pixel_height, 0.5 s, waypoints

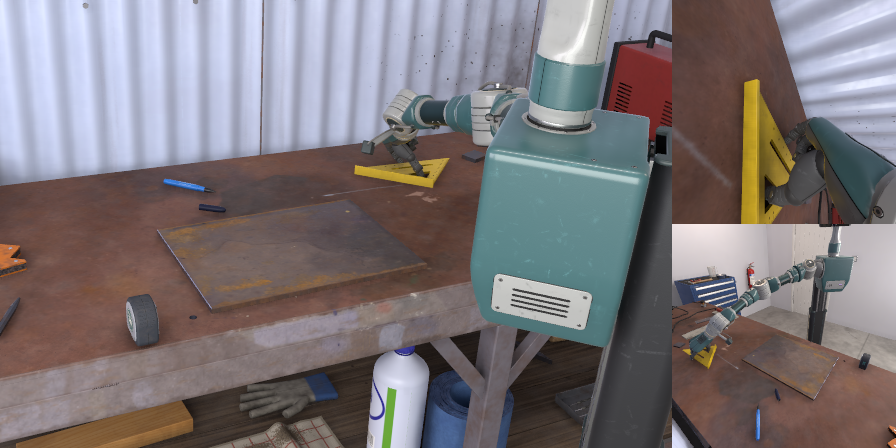R 207 722 1796, 49 84 24, -46 1 89, 48, tips 15 4 124, 15 90 125, 6 43 74, -9 40 66, -21 39 60. Camera 737, 2 44 90, 100 -6 0

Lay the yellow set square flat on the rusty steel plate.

R408167010500500500496t500503500i500496500m500500500r500500499l500500500
